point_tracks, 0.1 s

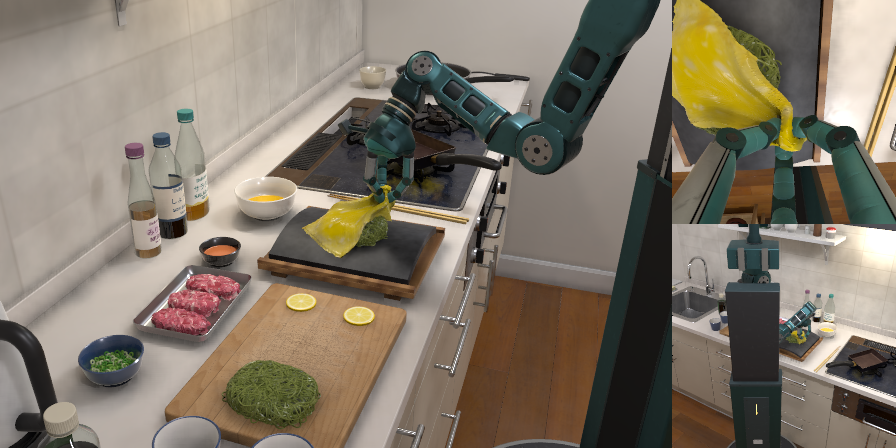R 93 -59 1364, -7 87 48, 79 -25 56, 3, tips 0 -8 154, 9 5 152, -9 5 152. Base. Camera 681, 0 -89 -45
0: (389.3, 135.1, 1.307)
1: (378.5, 194.2, 1.358)
2: (387.3, 191.5, 1.371)
3: (0.000, -0.008, 0.154)
4: (0.009, 0.005, 0.152)
5: (-0.009, 0.005, 0.152)
base: (0.000, 0.000, 0.000)

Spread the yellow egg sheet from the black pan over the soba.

0: (386.5, 142.2, 1.308)
1: (375.8, 200.7, 1.360)
2: (383.6, 198.4, 1.371)
3: (0.000, 0.004, 0.147)
4: (-0.002, -0.001, 0.146)
5: (0.002, -0.001, 0.146)
